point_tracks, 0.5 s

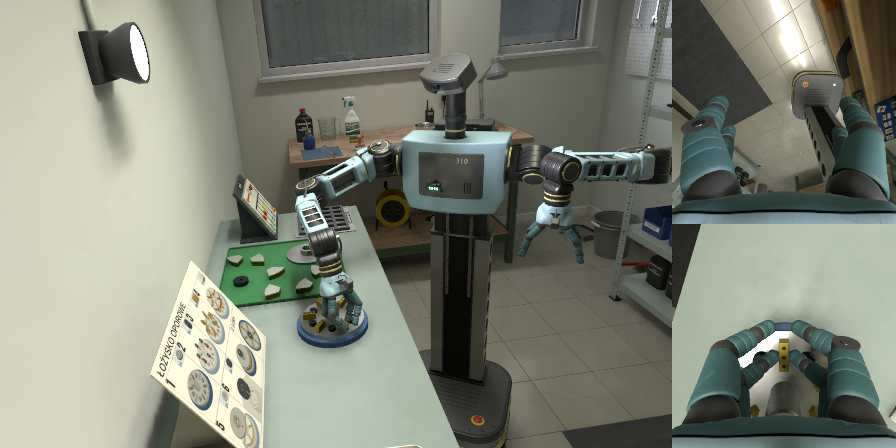R 26 258 1237, 27 96 10, -84 29 -45, 15, tips 19 -16 131, 19 15 131, -19 12 129, -19 -12 130. L 542 71 1183, 8 91 40, -91 -10 41, 112, tips 19 66 131, 19 -66 131, -19 -66 131, -19 66 131. Base. Camera 783, -8 -92 -40
0: (332.5, 277.8, 1.225)
1: (350.4, 318.3, 1.245)
2: (339.4, 323.4, 1.229)
3: (0.019, -0.016, 0.131)
4: (0.019, 0.015, 0.131)
5: (-0.019, 0.012, 0.129)
6: (-0.019, -0.012, 0.130)
10: (555.0, 206.8, 1.135)
11: (522.1, 247.9, 1.210)
12: (579.3, 254.3, 1.156)
13: (0.019, 0.066, 0.131)
14: (0.019, -0.066, 0.131)
15: (-0.019, -0.066, 0.131)
16: (-0.019, 0.066, 0.131)
base: (0.000, 0.000, 0.000)

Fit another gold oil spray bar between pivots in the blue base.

0: (331.0, 257.5, 1.219)
1: (350.4, 297.6, 1.243)
2: (336.5, 303.9, 1.222)
3: (0.019, -0.020, 0.131)
4: (0.019, 0.020, 0.131)
5: (-0.019, 0.018, 0.130)
6: (-0.019, -0.018, 0.131)
10: (554.9, 206.8, 1.136)
11: (521.9, 247.8, 1.210)
12: (579.1, 254.2, 1.156)
